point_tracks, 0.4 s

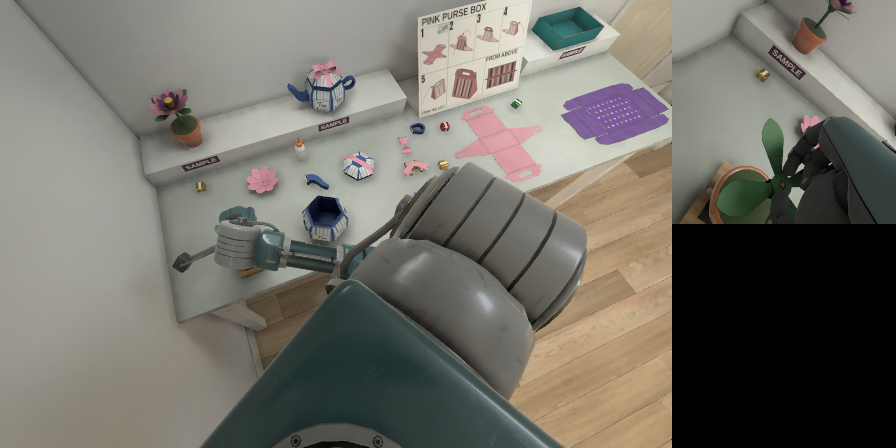R -230 35 717, -2 42 91, -43 -83 37, 8, tips 17 30 107, 18 62 107, 6 44 66, -10 41 59, -22 41 53. Base. Head -50 65. Camera 803, 0 -42 -91
0: (224.6, 215.7, 0.608)
1: (242.0, 242.4, 0.711)
2: (238.5, 232.7, 0.722)
3: (0.017, 0.030, 0.107)
4: (0.018, 0.062, 0.107)
5: (0.006, 0.044, 0.066)
6: (-0.010, 0.041, 0.059)
7: (-0.022, 0.041, 0.053)
base: (0.000, 0.000, 0.000)
head: (-0.870, 1.134)

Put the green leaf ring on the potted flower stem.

0: (226.8, 217.4, 0.623)
1: (243.6, 243.9, 0.726)
2: (240.7, 235.3, 0.736)
3: (0.017, 0.031, 0.106)
4: (0.018, 0.059, 0.106)
6: (-0.010, 0.042, 0.059)
7: (-0.021, 0.041, 0.054)
